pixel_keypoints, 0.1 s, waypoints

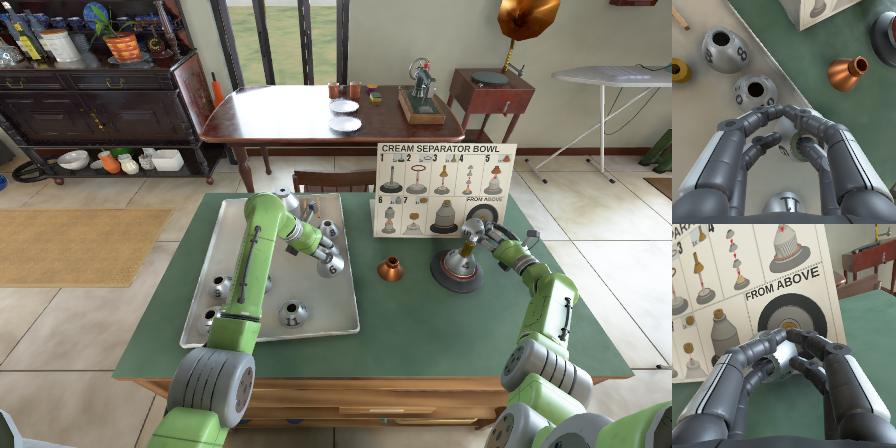R 476 16 867, -21 -59 78, 94 11 34, 0, tips 19 -3 147, 18 9 147, -18 13 146, -18 -11 146. L -35 76 764, 44 40 80, 78 27 -56, 0, tips 18 6 146, 18 -7 146, -18 -10 146, -18 9 145. Base. Camera 693, 0 -70 -72

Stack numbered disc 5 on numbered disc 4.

R679541481648502484654503483t500503498i500495498m500497499r500503499 L463516499489541499484537499t500498498i500503499m500502499r500498499 B500500500
